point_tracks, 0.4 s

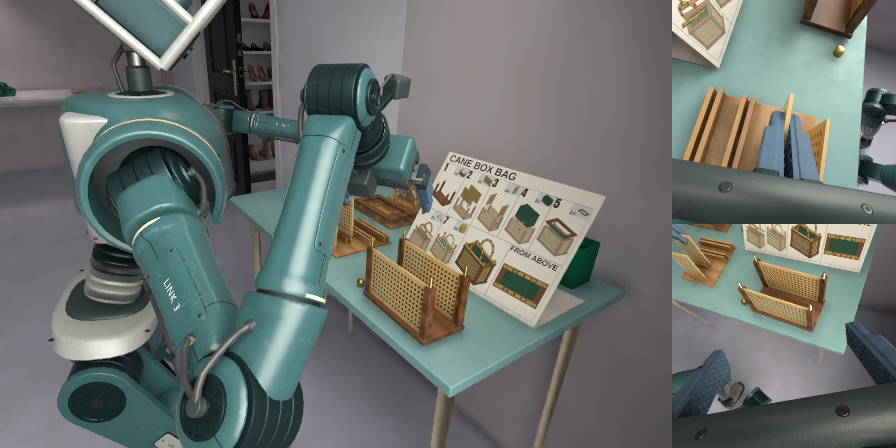R 69 -41 602, 30 41 86, 89 19 -41, 110. L 31 -65 1169, 36 91 -21, -83 21 -52, 3. Base. Camera 1321, 2 -92 -40
0: (362.6, 146.2, 0.499)
1: (342.2, 187.3, 0.628)
2: (429.0, 202.0, 0.575)
10: (330.9, 161.0, 1.194)
11: (343.0, 200.2, 1.163)
12: (349.9, 198.7, 1.176)
base: (0.000, 0.000, 0.000)

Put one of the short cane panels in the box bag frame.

0: (362.6, 146.3, 0.498)
1: (342.2, 187.3, 0.628)
2: (429.0, 202.0, 0.575)
10: (328.9, 138.0, 1.118)
11: (350.5, 177.5, 1.102)
12: (354.9, 175.7, 1.117)
